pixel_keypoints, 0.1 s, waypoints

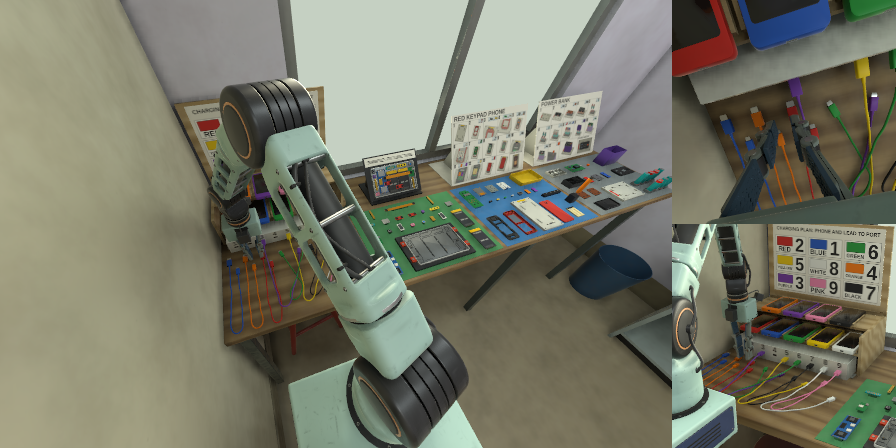R -272 97 812, -2 62 78, 95 -23 21, 22. Base. Camera 708, 0 -68 -74

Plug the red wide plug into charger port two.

R410513510413546509426541509 B500500500
